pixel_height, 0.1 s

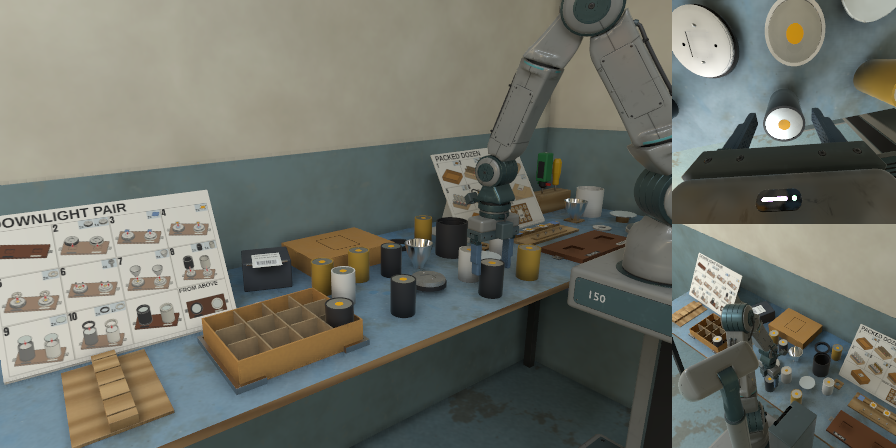R 349 398 1020, 1 100 0, 91 -1 42, 78. Base. Camera 469, -1 27 96, 100 3 0

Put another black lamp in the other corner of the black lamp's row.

R490267065500500500500 B500500500
